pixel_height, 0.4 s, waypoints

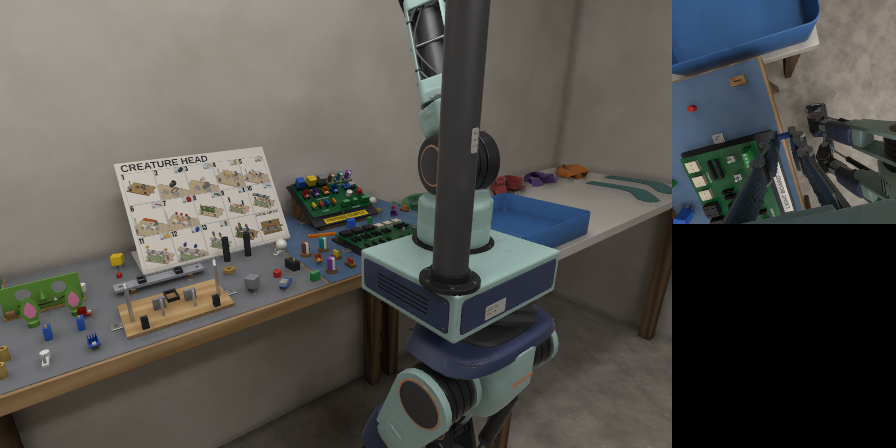R 322 368 1081, 0 100 1, 55 0 -83, 18. Base. Camera 448, -1 33 94, 100 3 0

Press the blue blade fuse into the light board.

R417223079499499500482 B500500500
